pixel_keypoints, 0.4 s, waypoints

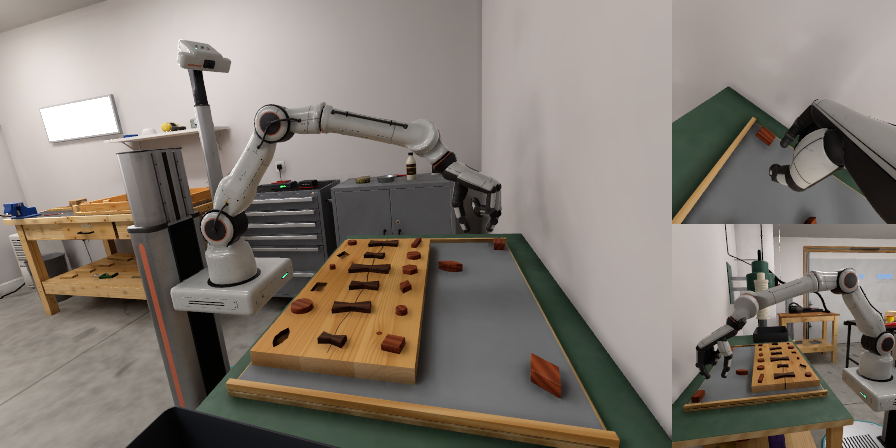R 400 5 949, 13 96 24, 95 -5 -30, 21, tips 21 37 177, 21 96 178, 9 61 105, -14 58 93, -30 55 85. Base. Camera 369, -10 -96 -25

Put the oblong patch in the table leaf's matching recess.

R658443522651504523670503515t500499500i501500500m500500500r500500499l500500500 B500500500
